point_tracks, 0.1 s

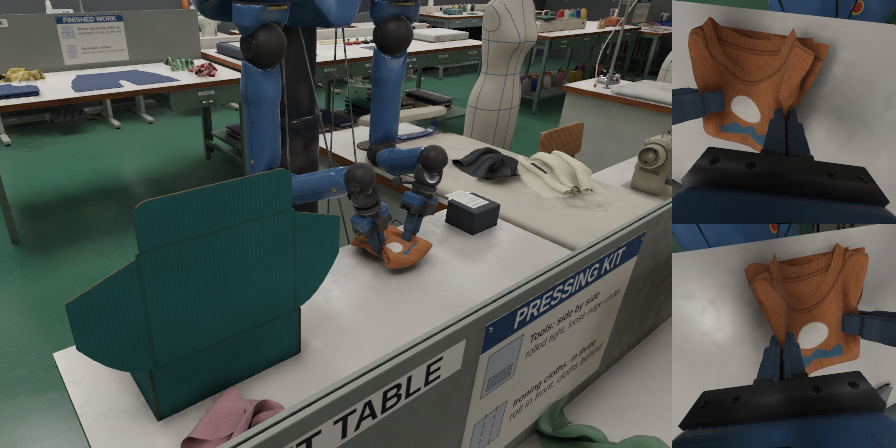R 113 62 1358, 24 77 59, 76 -53 38, 8. L 202 34 1421, -26 94 24, 75 4 66, 7. Base. Camera 724, 3 -89 -46
0: (368.1, 210.8, 1.288)
1: (373.6, 249.2, 1.353)
2: (381.2, 243.4, 1.364)
10: (420.8, 194.3, 1.393)
11: (411.0, 235.5, 1.430)
12: (404.6, 235.2, 1.413)
base: (0.000, 0.000, 0.000)

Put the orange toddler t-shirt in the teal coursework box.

0: (368.6, 206.0, 1.282)
1: (373.8, 245.3, 1.346)
2: (381.4, 239.7, 1.357)
10: (421.2, 189.8, 1.386)
11: (412.2, 231.3, 1.424)
12: (405.7, 231.2, 1.406)
